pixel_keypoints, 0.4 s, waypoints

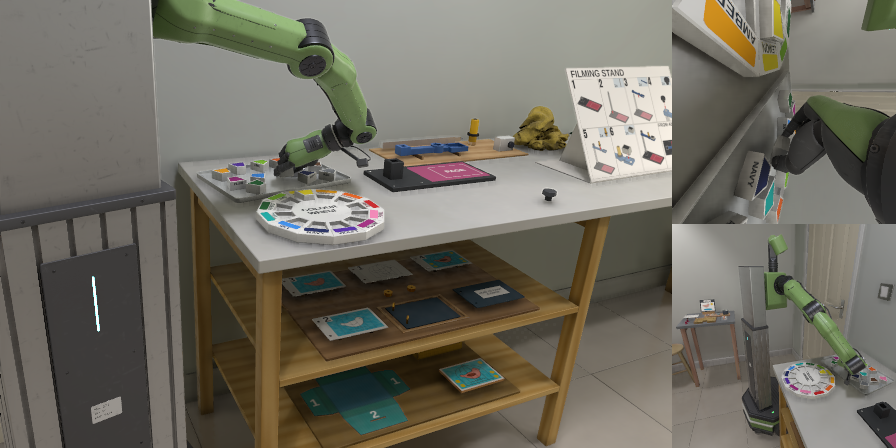R -125 -129 1499, -55 35 76, -76 17 -63, 18, tips 15 24 124, 15 69 125, 6 45 63, -10 43 56. Base. Camera 488, 6 -92 -38

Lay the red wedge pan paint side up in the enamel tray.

R473392501454423500443426503t500499500i500501500m500500500r500500500 B500500500
